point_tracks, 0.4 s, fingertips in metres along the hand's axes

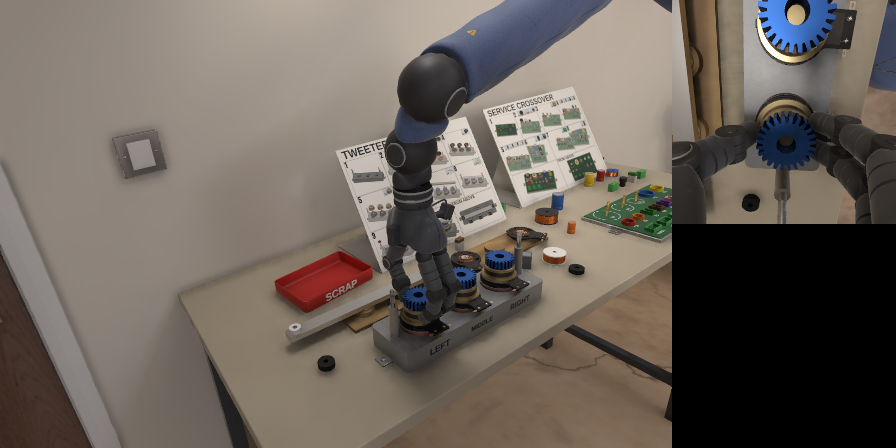R 140 130 754, 11 91 40, 52 29 -80, 46, tips 0 -34 177, 15 34 178, -15 34 178. Base. Camera 1382, -11 -91 -40
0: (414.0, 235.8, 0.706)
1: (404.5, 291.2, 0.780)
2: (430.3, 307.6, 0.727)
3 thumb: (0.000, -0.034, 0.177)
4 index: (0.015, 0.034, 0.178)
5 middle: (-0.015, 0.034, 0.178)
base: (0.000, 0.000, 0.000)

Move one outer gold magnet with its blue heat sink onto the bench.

0: (413.6, 225.6, 0.699)
1: (407.3, 284.4, 0.766)
2: (426.5, 296.1, 0.728)
3 thumb: (0.000, 0.006, 0.159)
4 index: (0.015, 0.001, 0.167)
5 middle: (-0.015, 0.001, 0.167)
